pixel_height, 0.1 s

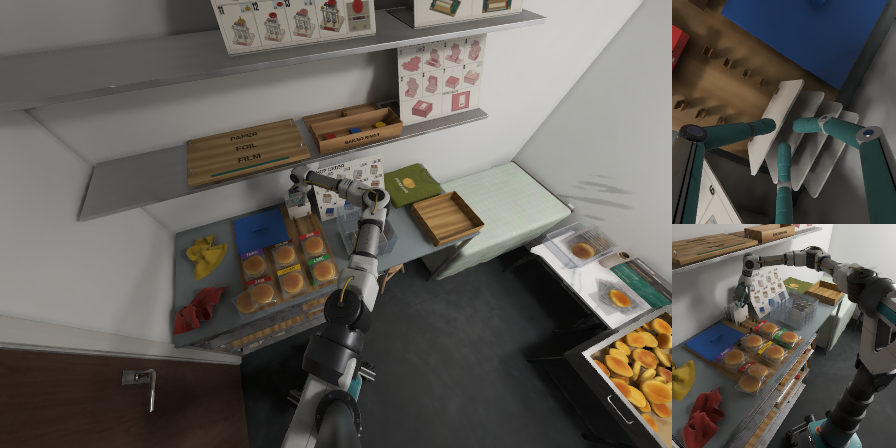R -206 955 767, -28 96 6, -34 -16 93, 21, tips 0 -17 200, 15 9 200, -14 9 199. Base. Head -68 56. Camera 1096, 0 84 55, 100 0 0

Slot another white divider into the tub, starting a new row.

R297203134500500500501t500500500i500500500m500500500 B500500500 E501500
